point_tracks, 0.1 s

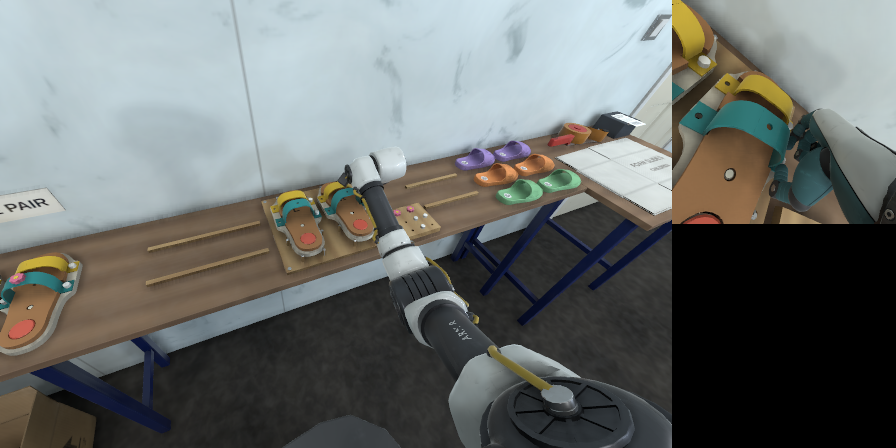R 82 -72 857, 6 68 73, -33 -68 65, 11, tips 17 28 106, 17 65 108, 6 43 72, -10 41 63, -21 39 56. Base. Head -30 40. Camera 583, 5 -71 -71
0: (362.4, 166.9, 0.769)
1: (363.8, 202.6, 0.847)
2: (359.8, 196.2, 0.867)
3: (0.017, 0.028, 0.106)
4: (0.017, 0.065, 0.108)
5: (0.006, 0.043, 0.072)
6: (-0.010, 0.041, 0.063)
7: (-0.021, 0.039, 0.056)
base: (0.000, 0.000, 0.000)
head: (-0.518, 0.698)

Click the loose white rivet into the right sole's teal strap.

0: (362.7, 164.6, 0.765)
1: (363.3, 199.8, 0.846)
2: (359.3, 193.3, 0.865)
3: (0.017, 0.029, 0.106)
4: (0.018, 0.066, 0.107)
5: (0.006, 0.043, 0.074)
6: (-0.010, 0.041, 0.065)
7: (-0.021, 0.039, 0.058)
head: (-0.515, 0.699)
